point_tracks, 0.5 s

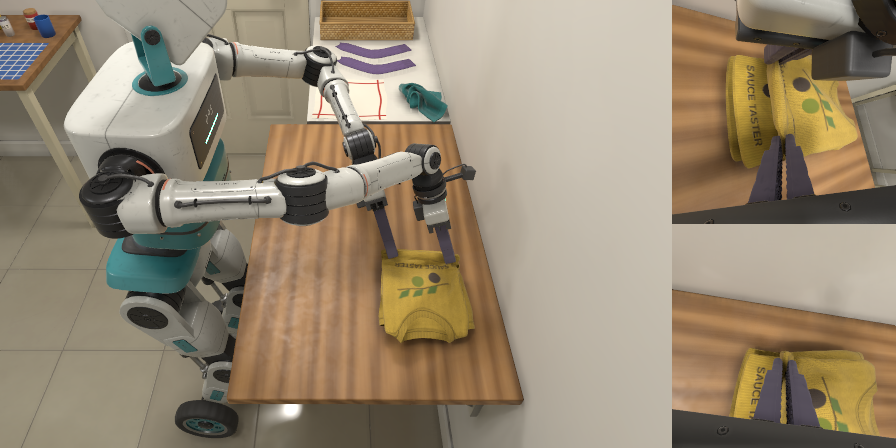R 261 73 1121, 33 79 51, -8 56 -82, 7. L 131 64 1134, 30 94 17, -6 20 -98, 6. Base. Camera 956, 0 -68 -74
0: (436.3, 212.8, 1.060)
1: (447.4, 251.0, 1.132)
2: (448.7, 258.1, 1.110)
10: (376.0, 202.0, 1.114)
11: (391.1, 252.0, 1.121)
12: (390.6, 249.1, 1.147)
base: (0.000, 0.000, 0.000)

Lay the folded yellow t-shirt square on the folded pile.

0: (435.0, 213.7, 1.080)
1: (445.6, 249.5, 1.156)
2: (446.9, 256.9, 1.135)
10: (375.9, 201.4, 1.136)
11: (390.7, 250.3, 1.145)
12: (390.2, 247.4, 1.170)
